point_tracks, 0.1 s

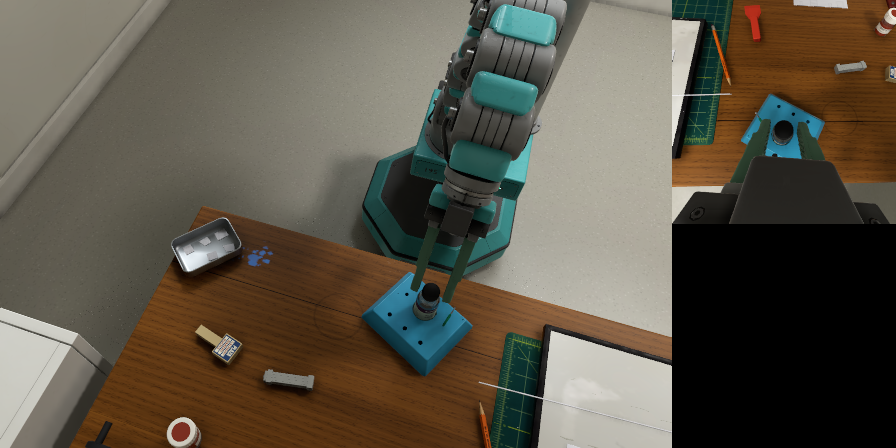R 133 87 747, -23 89 40, -92 -33 20, 34. Camera 774, 1 -54 -84
0: (460.0, 207.7, 0.699)
1: (450.7, 293.1, 0.741)
2: (413.2, 279.4, 0.752)

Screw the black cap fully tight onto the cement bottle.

0: (435.2, 204.5, 0.703)
1: (450.4, 286.0, 0.748)
2: (411.5, 287.2, 0.747)
